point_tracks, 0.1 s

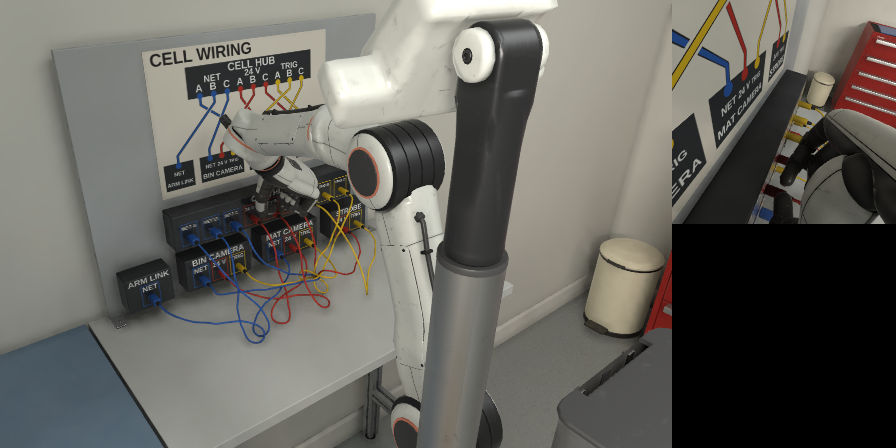R -134 -26 1319, -29 69 66, 79 -21 57, 1, tips 23 50 154, 26 82 157, 9 64 89, -15 61 79, -32 60 72. Base. Camera 772, 1 -88 -47
0: (288.4, 171.7, 1.240)
1: (271.7, 212.6, 1.313)
2: (279.7, 210.7, 1.325)
3: (0.023, 0.050, 0.154)
4: (0.026, 0.082, 0.157)
5: (0.009, 0.064, 0.089)
6: (-0.015, 0.061, 0.079)
7: (-0.032, 0.060, 0.072)
base: (0.000, 0.000, 0.000)

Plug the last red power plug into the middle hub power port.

0: (295.3, 167.6, 1.212)
1: (276.2, 209.6, 1.284)
2: (287.4, 206.9, 1.300)
3: (0.024, 0.045, 0.154)
4: (0.025, 0.089, 0.157)
5: (0.009, 0.063, 0.097)
6: (-0.015, 0.059, 0.084)
7: (-0.032, 0.058, 0.075)
